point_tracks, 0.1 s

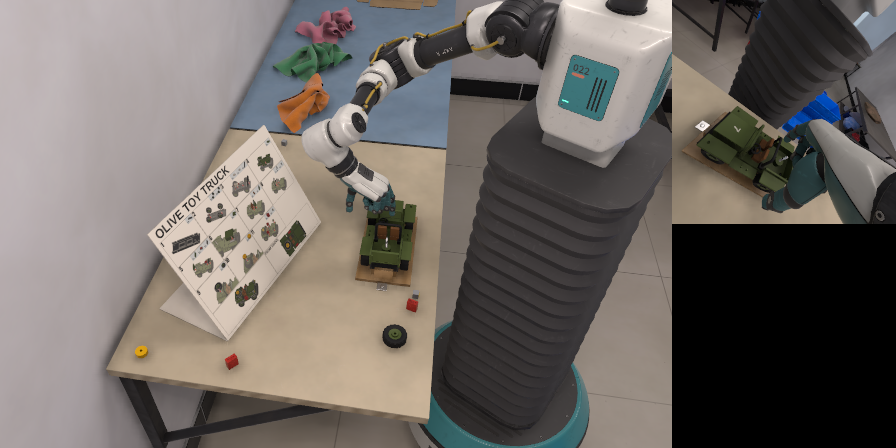R 80 -33 1377, 1 72 70, 99 11 -13, 58, tips 15 -2 125, 18 97 126, 6 44 90, -10 40 66, -22 39 59. Base. Camera 1877, -1 -72 -70
0: (371.4, 168.0, 1.293)
1: (353.1, 206.8, 1.382)
2: (386.5, 210.4, 1.372)
3: (0.015, -0.002, 0.125)
4: (0.018, 0.097, 0.126)
5: (0.006, 0.044, 0.090)
6: (-0.010, 0.040, 0.066)
7: (-0.022, 0.039, 0.059)
base: (0.000, 0.000, 0.000)

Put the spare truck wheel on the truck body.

0: (371.3, 168.1, 1.294)
1: (345.2, 206.0, 1.385)
2: (394.4, 211.2, 1.370)
3: (0.015, -0.012, 0.123)
4: (0.023, 0.105, 0.125)
5: (0.005, 0.095, 0.126)
